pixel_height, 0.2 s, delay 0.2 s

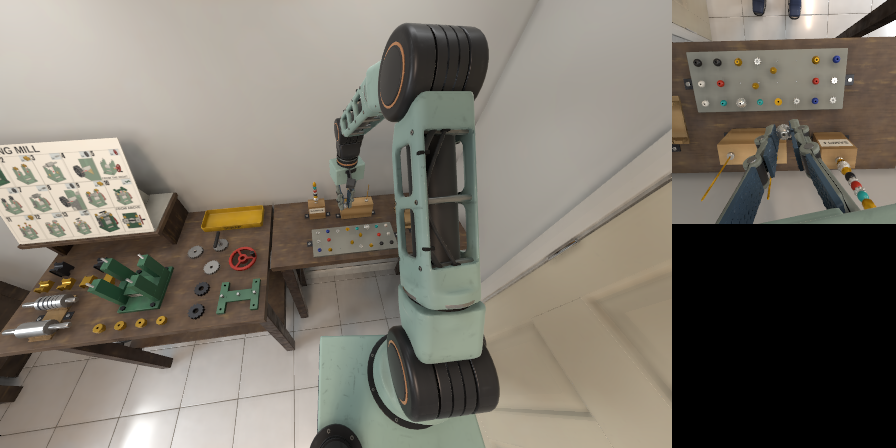R 33 592 561, 0 100 0, -93 0 -36, 18. Base. Camera 734, 0 79 62, 100 0 0

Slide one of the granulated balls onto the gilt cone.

R348177209500500500497 B500500500
